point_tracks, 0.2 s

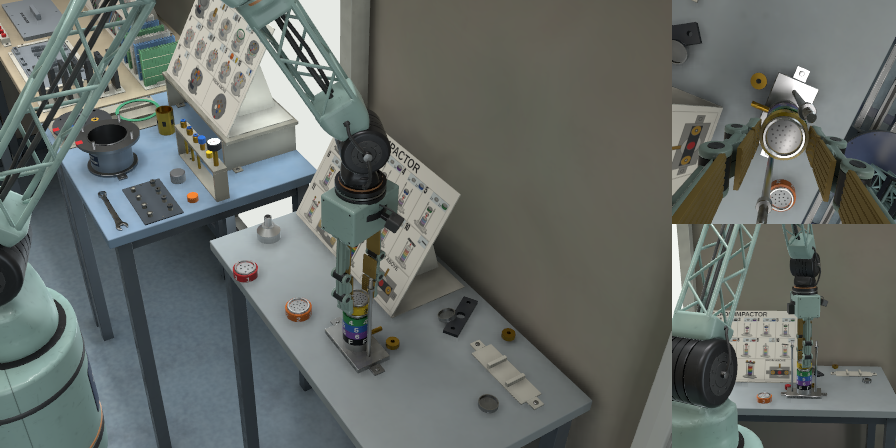R 42 130 1555, 0 79 61, -70 43 -57, 54. Camera 2047, 0 -79 -61
0: (358.0, 242.4, 1.482)
1: (370.0, 282.1, 1.576)
2: (343.2, 300.9, 1.534)

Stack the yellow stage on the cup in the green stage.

0: (357.7, 244.9, 1.486)
1: (369.1, 284.9, 1.579)
2: (344.0, 302.7, 1.539)
